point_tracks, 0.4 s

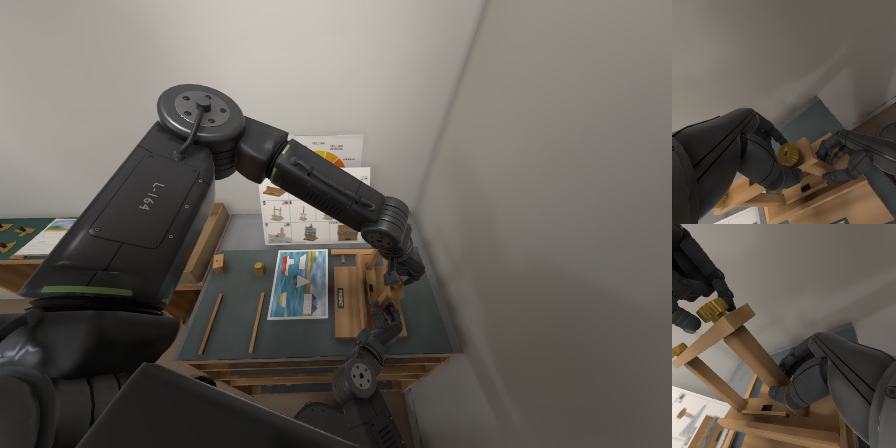R 122 211 585, -5 -54 84, 98 13 15, 15, tips 12 24 104, 17 51 106, 3 52 105, -10 52 102, -23 48 92. L 139 132 511, -22 68 71, -97 -6 -24, 21, tips 13 -16 104, 13 -63 106, 6 -37 58, -8 -33 52, -18 -33 46. Base. Head 17 46. Camera 723, 0 -69 -72
0: (394.3, 350.1, 0.484)
1: (375.3, 303.0, 0.583)
2: (388.0, 304.1, 0.588)
3: (0.012, 0.024, 0.104)
4: (0.017, 0.051, 0.106)
5: (0.003, 0.052, 0.105)
6: (-0.010, 0.052, 0.102)
7: (-0.023, 0.048, 0.092)
10: (421.8, 250.0, 0.427)
11: (387.8, 281.1, 0.506)
12: (404.2, 281.0, 0.516)
13: (0.013, -0.016, 0.104)
14: (0.013, -0.063, 0.106)
15: (0.006, -0.037, 0.058)
16: (-0.008, -0.033, 0.052)
17: (-0.018, -0.033, 0.046)
base: (0.000, 0.000, 0.000)
head: (0.290, 0.807)

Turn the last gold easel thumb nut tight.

0: (394.1, 350.1, 0.484)
1: (377.8, 303.3, 0.584)
2: (385.1, 303.9, 0.587)
3: (0.015, 0.045, 0.097)
4: (0.017, 0.037, 0.100)
5: (0.003, 0.047, 0.103)
6: (-0.010, 0.049, 0.101)
10: (421.4, 249.2, 0.425)
11: (393.0, 284.4, 0.501)
12: (400.7, 276.9, 0.519)
13: (0.012, -0.022, 0.104)
14: (0.013, -0.054, 0.106)
15: (0.006, -0.037, 0.062)
16: (-0.008, -0.034, 0.055)
17: (-0.018, -0.032, 0.050)
